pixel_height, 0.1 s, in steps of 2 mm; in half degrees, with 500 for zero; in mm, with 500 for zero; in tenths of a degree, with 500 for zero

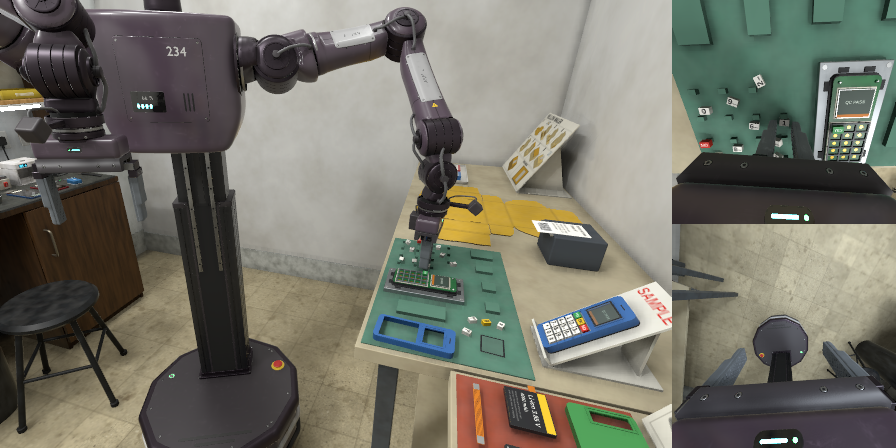R -370 218 525, 0 100 0, -99 0 -16, 110. L 216 404 728, 0 100 0, -40 0 -92, 20. Base. Camera 1276, 1 40 92, 100 -2 0

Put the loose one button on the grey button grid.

R099213529500500500500 L425259436500500500490
